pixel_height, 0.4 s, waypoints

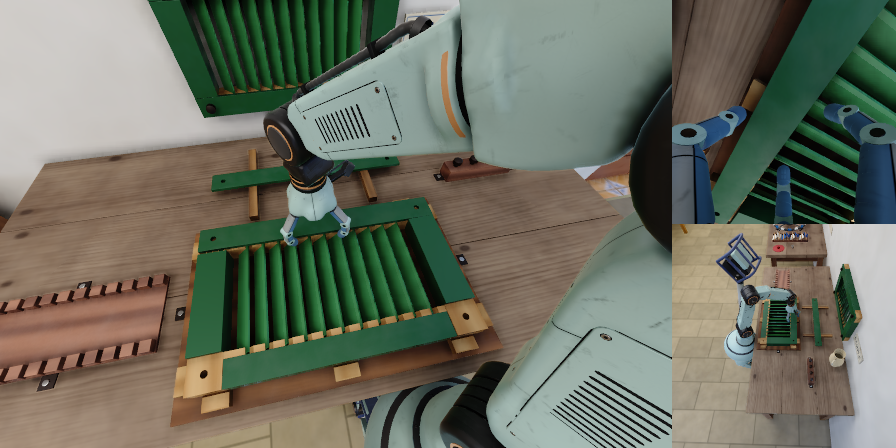R -45 453 301, 0 100 6, 19 6 -98, 99, tips 0 -56 147, 51 28 147, -50 28 147. Base. Head -11 56. Camera 517, 0 83 56, 100 0 0

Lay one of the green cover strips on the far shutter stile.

R312196091499500500496t500500500i497499500m503499500
